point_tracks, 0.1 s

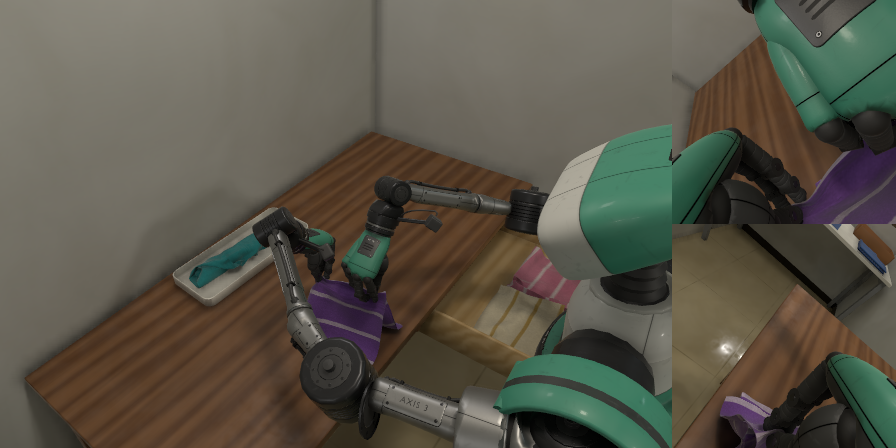R 71 147 1075, 5 78 62, -58 53 -62, 0, tips 13 35 126, 23 45 124, 6 48 126, -10 43 56, -22 42 51. L -31 106 1133, 4 77 63, -57 53 -62, 0, tips 15 -37 125, 26 -49 125, 7 -48 126, -10 -43 56, -22 -42 51. Base. Camera 1708, -4 -78 -62
0: (369.6, 251.4, 1.001)
1: (372.6, 292.2, 1.082)
2: (367.3, 298.3, 1.069)
3: (0.013, 0.035, 0.126)
4: (0.023, 0.045, 0.124)
5: (0.006, 0.048, 0.126)
6: (-0.010, 0.043, 0.056)
7: (-0.022, 0.042, 0.051)
10: (317.3, 229.4, 1.057)
11: (317.7, 274.9, 1.126)
12: (323.2, 269.4, 1.139)
13: (0.015, -0.037, 0.125)
14: (0.026, -0.049, 0.125)
15: (0.007, -0.048, 0.126)
16: (-0.010, -0.043, 0.056)
17: (-0.022, -0.042, 0.051)
base: (0.000, 0.000, 0.000)

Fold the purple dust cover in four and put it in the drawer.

0: (369.8, 243.4, 0.987)
1: (372.8, 285.4, 1.068)
2: (367.5, 291.4, 1.056)
3: (0.019, 0.069, 0.111)
4: (0.019, 0.036, 0.119)
5: (0.004, 0.034, 0.117)
7: (-0.021, 0.042, 0.051)
10: (317.4, 221.6, 1.043)
11: (317.9, 268.2, 1.113)
12: (323.4, 262.7, 1.125)
13: (0.019, -0.068, 0.111)
14: (0.020, -0.037, 0.120)
15: (0.004, -0.033, 0.117)
16: (-0.010, -0.044, 0.056)
17: (-0.021, -0.041, 0.051)
